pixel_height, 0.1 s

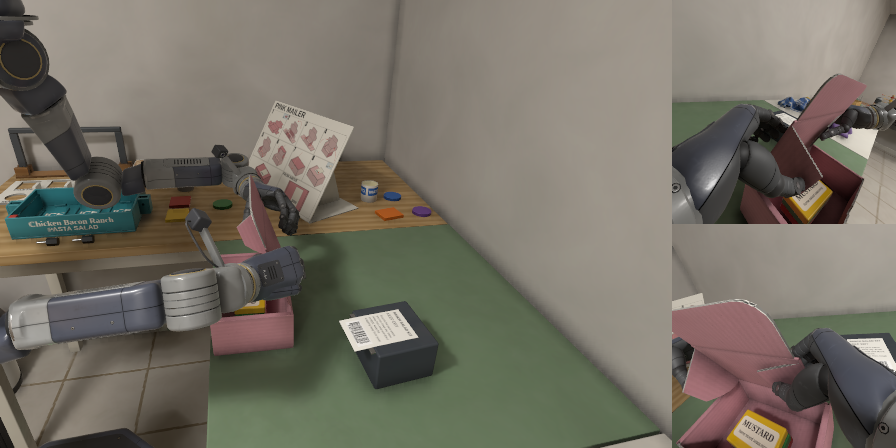R -86 407 631, -11 56 82, 94 -22 27, 4, tips 14 33 123, 20 52 124, 3 53 125, -12 54 121, -27 52 110. L -128 404 760, 2 47 -88, -93 34 16, 68, tips 15 -5 125, 21 -88 126, 4 -88 125, -13 -89 121, -28 -91 109. Base. Camera 554, 2 45 89, 100 -4 0

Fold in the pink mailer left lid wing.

R271265143502499489496t506535483i500483491m501491495r500497499l501498499 L260230144502500489499t500498500i500500500m500500500r500500500l500500500 B500500500
